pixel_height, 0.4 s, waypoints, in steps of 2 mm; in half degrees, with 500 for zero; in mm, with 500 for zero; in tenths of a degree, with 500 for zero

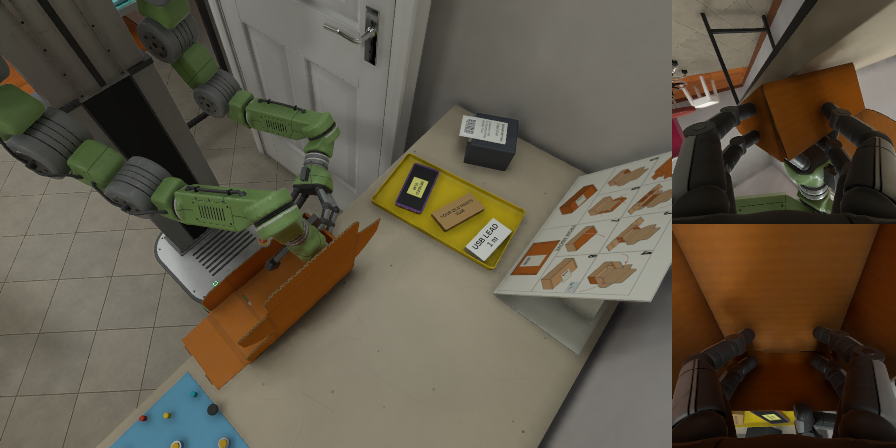R -73 753 360, 21 96 18, -70 2 72, 64, tips 18 -40 147, 18 40 147, -18 40 146, -18 -42 146. L -98 730 408, -14 29 -95, 90 -35 -24, 72, tips 21 49 146, 18 -39 146, -18 -37 146, -18 43 146. Base. Camera 1578, -4 87 50, 100 4 0

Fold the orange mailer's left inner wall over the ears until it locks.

R319248411501500500499i500500500m500500501r500503501 L304231420500504501485t497488500i500505500m500505499r500490499 B500500500
